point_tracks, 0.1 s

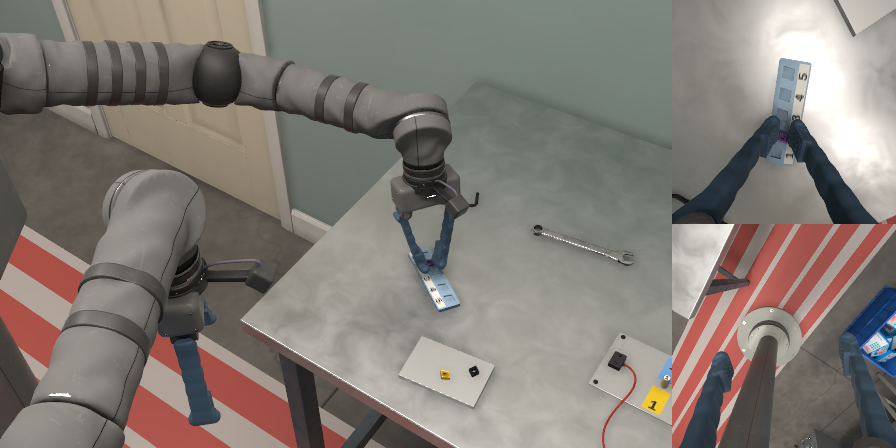R -156 164 974, 7 70 71, 13 70 -70, 124. L 154 59 1358, 12 82 56, -95 26 -17, 11. Camera 1047, -7 -70 -71
0: (180.7, 297.9, 0.889)
1: (200.1, 315.2, 1.025)
2: (202.8, 416.4, 0.924)
10: (425.3, 197.8, 1.291)
11: (420.8, 261.8, 1.356)
12: (438.6, 256.8, 1.361)

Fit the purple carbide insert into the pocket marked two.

0: (180.8, 297.9, 0.889)
1: (200.1, 315.2, 1.024)
2: (202.8, 416.4, 0.924)
10: (425.5, 198.4, 1.292)
11: (421.8, 262.0, 1.357)
12: (438.2, 257.3, 1.362)
